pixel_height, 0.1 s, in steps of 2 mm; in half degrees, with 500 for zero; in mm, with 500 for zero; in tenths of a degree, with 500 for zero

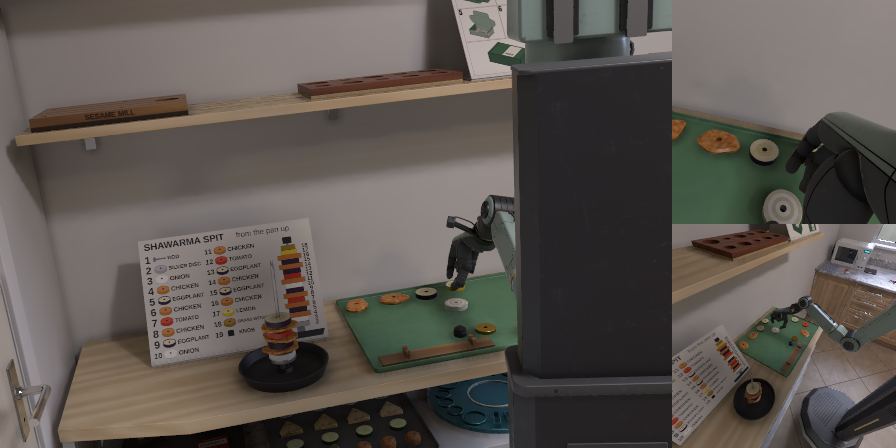R 232 653 1672, -36 93 2, 2 -1 100, 38, tips 19 17 140, 20 96 141, 8 52 89, -13 49 80. Base. Camera 1617, -3 28 96, 100 9 0

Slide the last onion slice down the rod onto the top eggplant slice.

R459283474502501499499t499500500m500500500r500500500 B500500500
